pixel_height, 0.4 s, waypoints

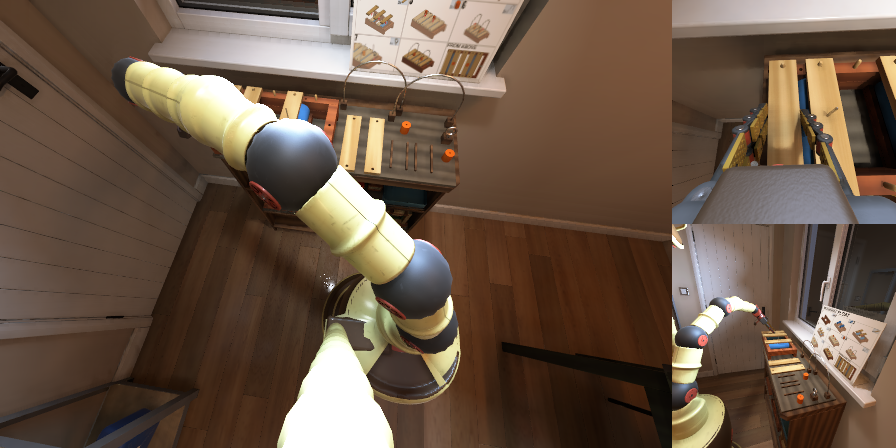R -356 526 585, 8 77 63, 99 0 -13, 51. Base. Camera 627, 0 93 36, 100 0 0

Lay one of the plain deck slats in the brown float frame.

R221109099499500500515 B500500500
